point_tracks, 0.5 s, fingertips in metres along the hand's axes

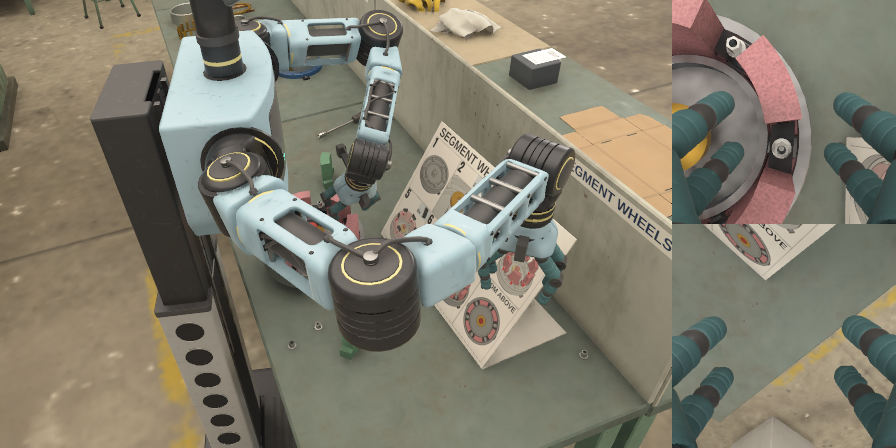R 281 88 892, 7 75 66, 91 22 -35, 69, tips 19 -42 131, 19 43 131, -19 42 131, -19 -43 131. L 25 -44 1273, -15 35 93, 91 -32 27, 59, tips 19 37 131, 19 -38 131, -19 -35 131, -19 36 131. Base. Camera 919, -7 -75 -65
0: (527.6, 221.7, 0.814)
1: (487.4, 272.9, 0.908)
2: (546.1, 287.4, 0.877)
3 thumb: (0.019, -0.042, 0.131)
4 index: (0.019, 0.043, 0.131)
5 middle: (-0.019, 0.042, 0.131)
6 ring: (-0.019, -0.043, 0.131)
10: (356.7, 180.7, 1.162)
11: (362.4, 197.5, 1.283)
12: (330.2, 208.8, 1.262)
13 thumb: (0.019, 0.037, 0.131)
14 index: (0.019, -0.038, 0.131)
15 middle: (-0.019, -0.035, 0.131)
16 ring: (-0.019, 0.036, 0.131)
base: (0.000, 0.000, 0.000)

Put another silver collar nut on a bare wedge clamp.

0: (527.3, 221.2, 0.814)
1: (487.2, 272.5, 0.908)
2: (545.6, 287.0, 0.877)
3 thumb: (0.019, -0.043, 0.131)
5 middle: (-0.019, 0.043, 0.131)
10: (358.3, 144.7, 1.154)
11: (353.1, 176.2, 1.268)
12: (337.0, 196.1, 1.218)
13 thumb: (0.019, 0.036, 0.131)
14 index: (0.019, -0.036, 0.131)
15 middle: (-0.019, -0.036, 0.131)
16 ring: (-0.019, 0.037, 0.131)
